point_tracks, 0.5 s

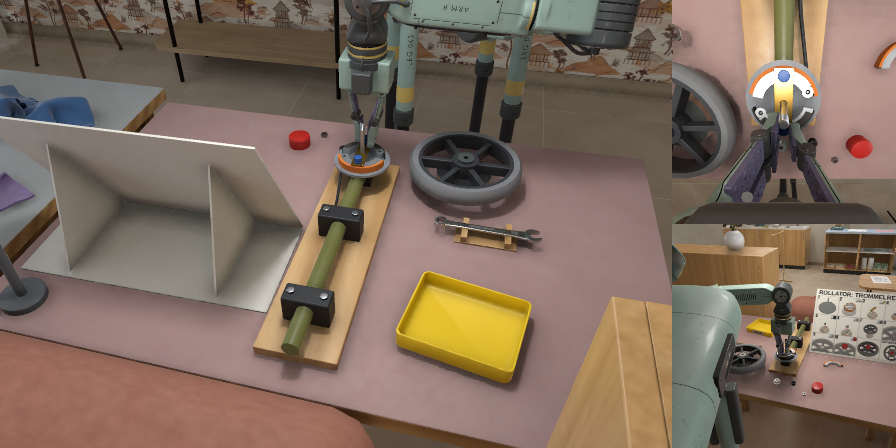R 54 -164 1030, 2 75 66, -97 -16 21, 11. Base. Camera 1459, -3 -75 -66
0: (366.0, 69.2, 0.951)
1: (373.6, 132.5, 1.027)
2: (356.6, 130.4, 1.033)
base: (0.000, 0.000, 0.000)

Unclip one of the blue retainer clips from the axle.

0: (348.3, 50.3, 0.942)
1: (354.2, 115.2, 1.019)
2: (343.2, 113.9, 1.023)
